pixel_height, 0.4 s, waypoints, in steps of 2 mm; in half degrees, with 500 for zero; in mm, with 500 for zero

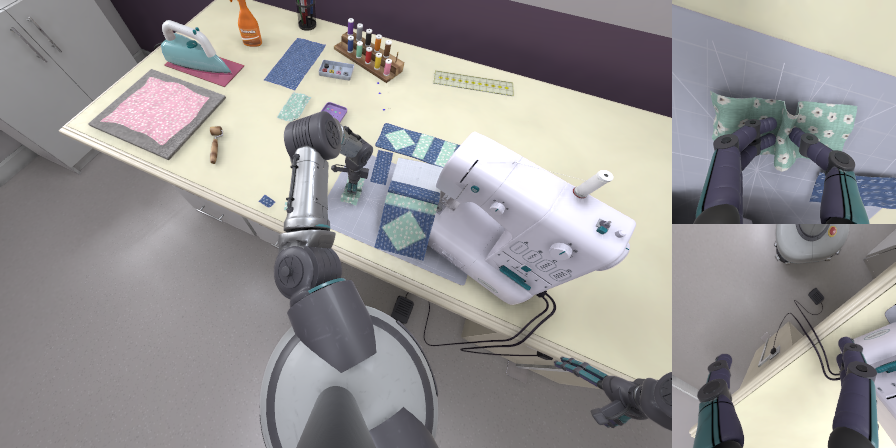R 426 546 -58, 0 100 0, -44 0 90, 83, tips 0 -50 96, 8 49 97, -8 49 97. L 55 728 471, 0 100 -2, 25 2 97, 9, tips 0 10 94, 8 -11 96, -8 -11 96. Camera 1519, 0 90 43, 100 0 0

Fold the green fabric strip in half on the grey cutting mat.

R584390486 L352186397502500500492t500497500i500505499m500505499
